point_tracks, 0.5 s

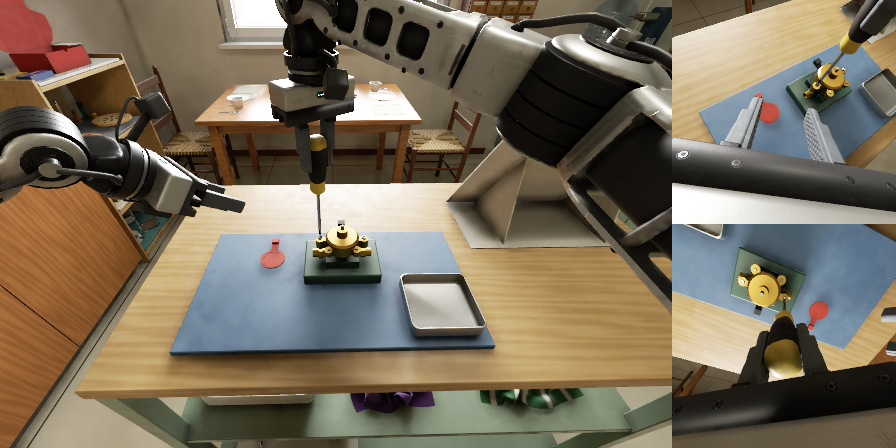R -31 -103 446, 0 76 65, -82 37 -44, 29. L -177 -42 441, 49 15 86, 75 43 -50, 48. Base. Head -6 40. Camera 478, 0 -76 -65
0: (311.5, 78.3, 0.368)
1: (328.1, 155.8, 0.457)
2: (302.6, 164.0, 0.435)
10: (143.4, 174.7, 0.338)
11: (237.0, 205.5, 0.424)
12: (213.8, 189.2, 0.458)
base: (0.000, 0.000, 0.000)
head: (-0.099, 0.704)

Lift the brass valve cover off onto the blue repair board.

0: (313.8, 58.4, 0.353)
1: (327.7, 149.0, 0.424)
2: (306.8, 143.6, 0.438)
10: (143.2, 174.7, 0.338)
11: (236.8, 205.6, 0.424)
12: (213.7, 189.2, 0.458)
head: (-0.100, 0.704)
